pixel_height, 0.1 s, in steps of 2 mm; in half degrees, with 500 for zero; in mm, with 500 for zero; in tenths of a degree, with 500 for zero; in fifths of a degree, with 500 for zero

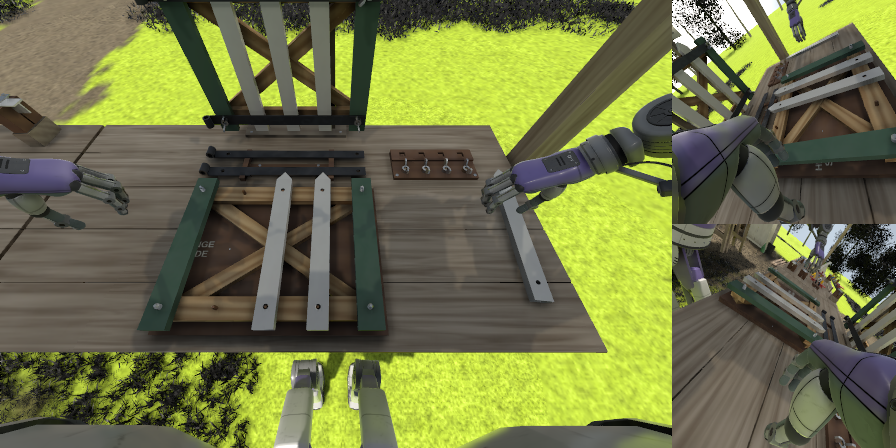R 364 397 267, -1 100 0, -100 -1 8, 51, tips 15 14 125, 21 80 126, 4 80 125, -13 80 122. L -429 343 215, 0 100 0, -87 0 -50, 55, tips 15 -12 125, 21 -81 126, 4 -82 126, -12 -82 122. Base. Head 0 60. Camera 1334, 0 87 50, 100 0 0

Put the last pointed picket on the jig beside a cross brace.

R534204468500501499501t500500500i500500500m500499500r500499500 L097214495t500501500i500500500r500500500 B500500500 E500499
